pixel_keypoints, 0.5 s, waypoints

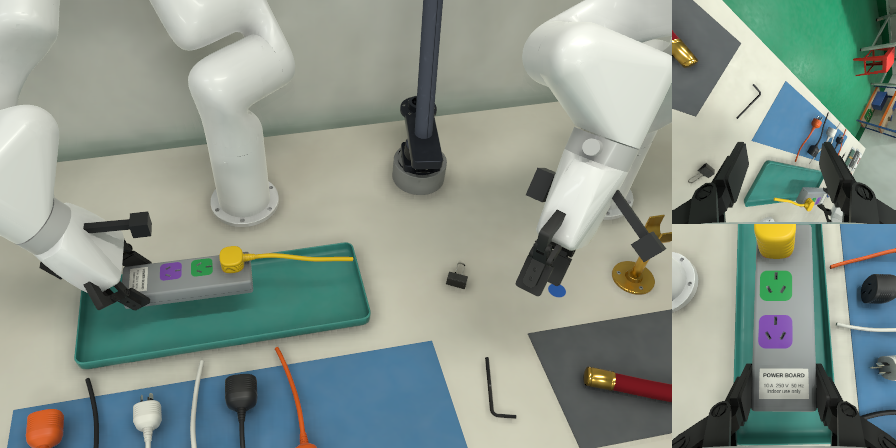R -298 83 936, 51 50 70, 16 74 -65, 59. L 256 61 782, -32 90 29, -56 6 -83, 74. Camera 848, 0 -67 -74

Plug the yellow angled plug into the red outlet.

R243563554304590545302644553 L747439500694581500716566500
